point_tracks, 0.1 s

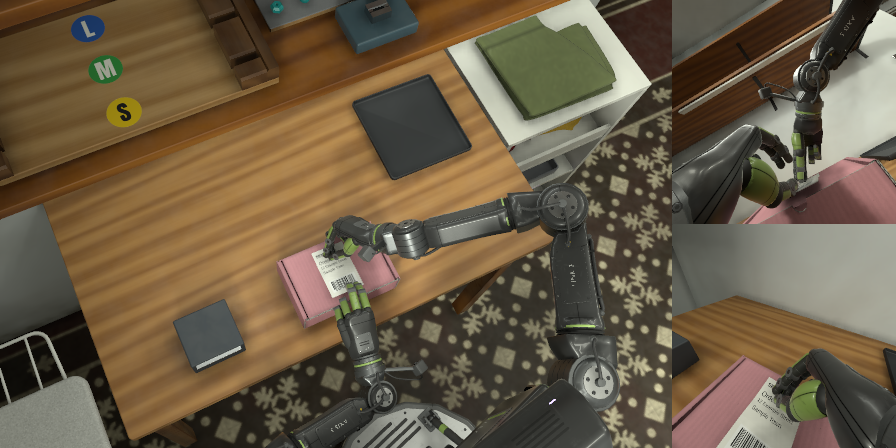R -11 65 1521, -46 57 67, -58 -77 26, 0, tips 16 41 124, 24 50 126, 6 48 123, -10 41 61, -22 40 55. L 39 147 1466, -25 -68 69, 12 69 71, 21, tips 15 -27 125, 23 -63 125, 6 -63 125, -10 -41 65, -21 -39 59. Base. Camera 1526, 6 -37 -93
0: (356.2, 221.2, 1.440)
1: (332.6, 255.9, 1.519)
2: (327.4, 248.8, 1.524)
3: (0.016, 0.041, 0.124)
4: (0.024, 0.050, 0.126)
5: (0.006, 0.048, 0.123)
6: (-0.010, 0.041, 0.061)
7: (-0.022, 0.040, 0.055)
10: (369.0, 336.2, 1.383)
11: (354.1, 297.6, 1.481)
12: (352.1, 285.8, 1.451)
13: (0.015, -0.027, 0.125)
14: (0.023, -0.063, 0.125)
15: (0.006, -0.063, 0.125)
16: (-0.010, -0.041, 0.065)
17: (-0.021, -0.039, 0.059)
base: (0.000, 0.000, 0.000)

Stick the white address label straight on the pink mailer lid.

0: (356.2, 222.5, 1.447)
1: (333.1, 257.2, 1.525)
2: (327.9, 250.2, 1.530)
3: (0.015, 0.044, 0.123)
4: (0.023, 0.048, 0.125)
5: (0.006, 0.049, 0.124)
7: (-0.021, 0.040, 0.055)
10: (373.5, 344.7, 1.376)
11: (358.2, 305.1, 1.473)
12: (356.4, 294.1, 1.445)
13: (0.015, -0.030, 0.125)
14: (0.023, -0.064, 0.125)
15: (0.006, -0.063, 0.126)
